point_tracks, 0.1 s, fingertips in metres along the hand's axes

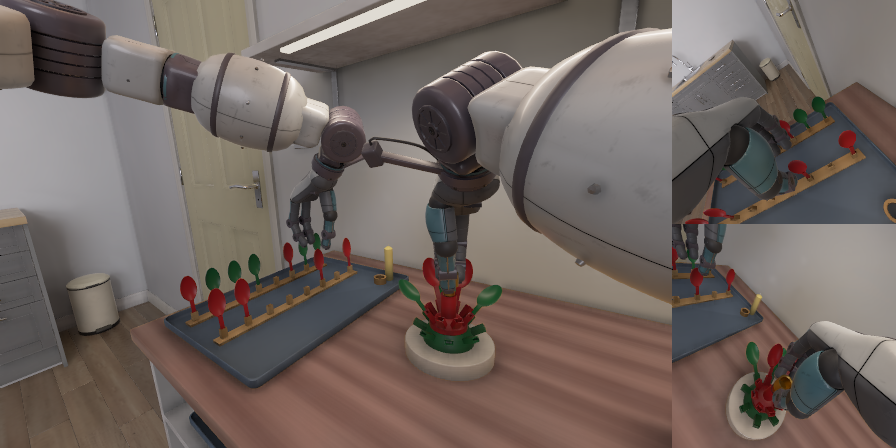R 167 75 482, 7 97 23, 37 -24 90, 17, tips 22 39 153, 33 77 154, 9 76 154. L -45 34 741, 7 97 22, 76 9 -65, 37, tips 21 -29 153, 33 -87 155, 9 -87 154. Base. Camera 323, -7 -97 -23
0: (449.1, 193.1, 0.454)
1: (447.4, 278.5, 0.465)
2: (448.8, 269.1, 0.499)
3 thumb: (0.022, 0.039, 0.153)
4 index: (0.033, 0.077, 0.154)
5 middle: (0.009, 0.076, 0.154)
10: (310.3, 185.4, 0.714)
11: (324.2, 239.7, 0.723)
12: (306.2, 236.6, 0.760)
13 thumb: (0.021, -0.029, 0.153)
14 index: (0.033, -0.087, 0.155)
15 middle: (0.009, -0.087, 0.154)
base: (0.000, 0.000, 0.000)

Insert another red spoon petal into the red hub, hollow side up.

0: (449.3, 194.5, 0.455)
1: (447.9, 277.8, 0.473)
2: (448.7, 272.1, 0.493)
3 thumb: (0.024, 0.060, 0.146)
4 index: (0.032, 0.065, 0.150)
5 middle: (0.009, 0.067, 0.150)
10: (311.5, 192.0, 0.721)
11: (323.6, 245.5, 0.732)
12: (308.7, 242.7, 0.763)
13 thumb: (0.021, -0.034, 0.153)
14 index: (0.033, -0.082, 0.155)
15 middle: (0.009, -0.082, 0.154)
